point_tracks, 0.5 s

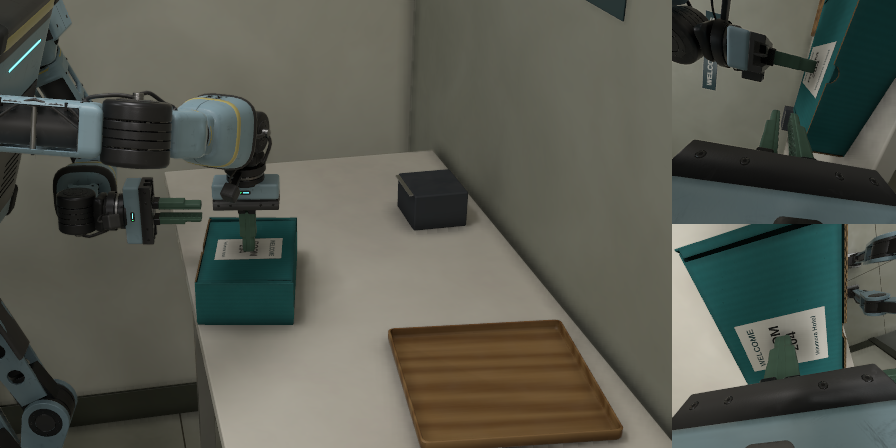R -151 33 1865, 1 90 44, -100 1 0, 0. L -251 -23 1912, 100 0 2, -1 90 44, 13. Base. Camera 937, 1 -90 -44
0: (244.7, 178.6, 1.813)
1: (253.7, 242.1, 1.865)
2: (242.1, 242.3, 1.865)
10: (126.1, 210.1, 1.910)
11: (194.4, 218.3, 1.920)
12: (193.4, 201.5, 1.905)
base: (0.000, 0.000, 0.000)

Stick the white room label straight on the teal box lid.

0: (227.9, 172.2, 1.808)
1: (237.0, 236.3, 1.860)
2: (225.1, 236.3, 1.860)
10: (126.5, 210.3, 1.911)
11: (194.8, 218.7, 1.920)
12: (193.8, 201.9, 1.905)
